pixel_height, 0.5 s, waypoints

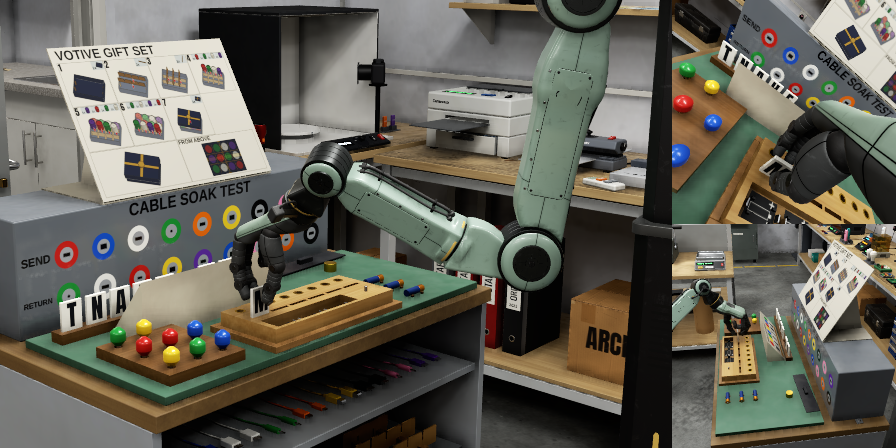R -123 533 1719, -4 100 4, -73 -6 68, 20, tips 20 37 148, 31 76 150, 8 76 150, -13 50 77. Base. Camera 627, 0 24 97, 100 -1 0

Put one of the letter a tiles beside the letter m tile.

R255265135500500500501t500499500i500500500m500500500r500498503 B500500500
